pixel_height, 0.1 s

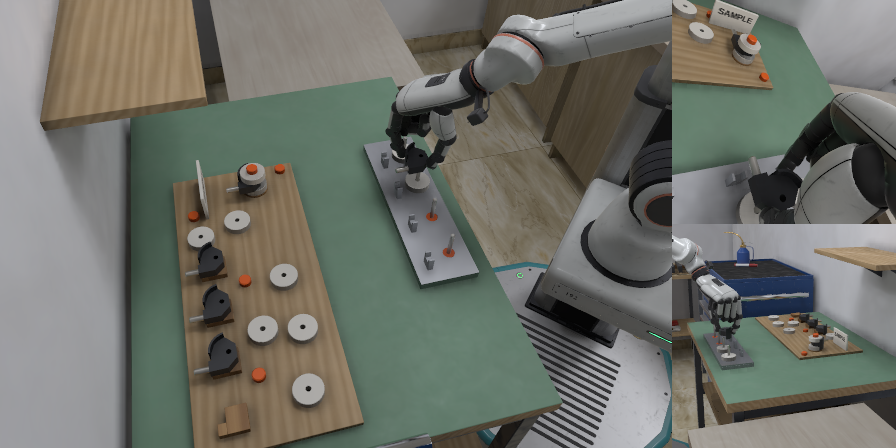R 150 725 784, 0 100 0, -87 0 50, 24, tips 20 35 176, 21 96 178, 10 64 89, -15 61 79, -31 59 72. Base. Camera 827, -1 77 64, 100 1 0

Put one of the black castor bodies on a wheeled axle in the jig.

R415155097500500500485t501518496i502482496m500500500r500500500l501500500 B500500500
